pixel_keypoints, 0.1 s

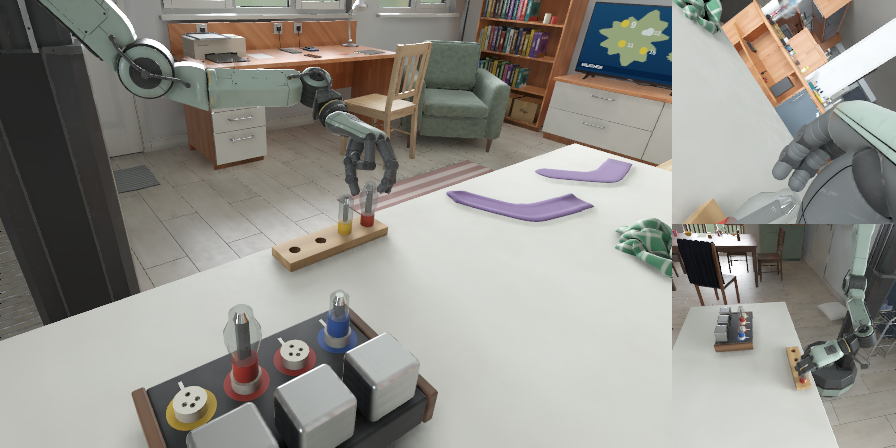R 70 -79 889, 5 100 3, 77 -2 -64, 53, tips 19 20 148, 31 92 150, 9 92 150, -13 48 80. Camera 479, 4 -87 -50

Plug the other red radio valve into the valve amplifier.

R528371508516457510548453506t500500500i500499500m500500501r500500500
